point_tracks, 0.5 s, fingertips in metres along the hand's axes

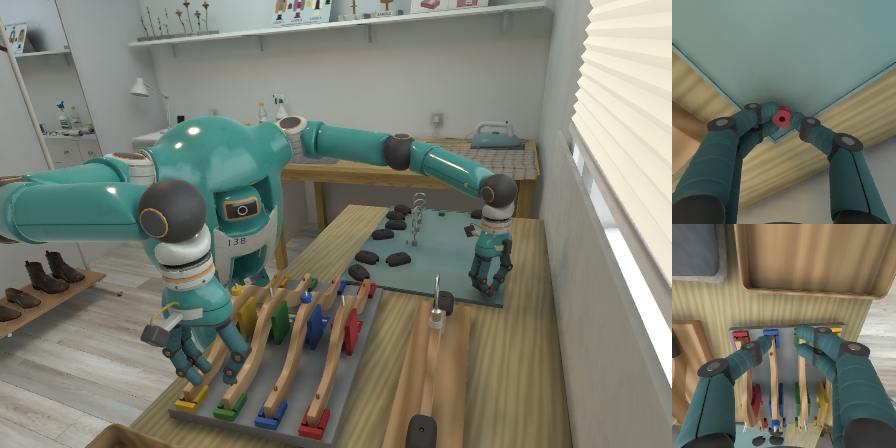R -165 199 549, 7 91 41, -96 -5 28, 27, tips 0 -22 146, 12 21 147, -12 22 147. L 359 144 944, 8 91 40, 89 -24 38, 10, tips 0 14 145, 12 -13 147, -12 -13 146. Base. Camera 563, -7 -91 -40
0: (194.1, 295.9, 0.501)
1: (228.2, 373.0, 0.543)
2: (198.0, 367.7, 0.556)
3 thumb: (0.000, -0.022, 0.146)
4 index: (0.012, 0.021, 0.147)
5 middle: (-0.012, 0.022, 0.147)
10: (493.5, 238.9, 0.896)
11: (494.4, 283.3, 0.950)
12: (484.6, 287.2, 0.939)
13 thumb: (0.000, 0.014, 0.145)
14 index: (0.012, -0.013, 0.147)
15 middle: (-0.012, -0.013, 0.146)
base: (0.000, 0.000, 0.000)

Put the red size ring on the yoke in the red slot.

0: (194.0, 295.8, 0.501)
1: (228.2, 373.0, 0.543)
2: (197.9, 367.7, 0.556)
10: (478.9, 224.8, 0.860)
11: (479.4, 273.2, 0.909)
12: (471.2, 274.8, 0.906)
13 thumb: (0.000, 0.003, 0.140)
14 index: (0.012, -0.004, 0.143)
15 middle: (-0.012, -0.004, 0.143)
